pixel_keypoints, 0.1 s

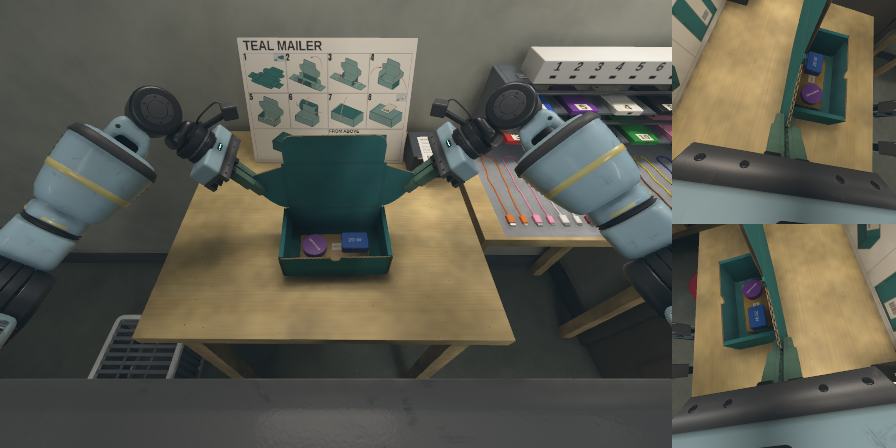R 148 -80 581, -63 48 61, -1 -79 61, 2. L -153 -74 578, 62 47 63, 2 79 -61, 2. Base. Head 0 52. Camera 1381, 0 -62 -78

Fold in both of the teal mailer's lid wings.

R624384501572445505571436499 L370388501423448505424439498 B500500500 E501500
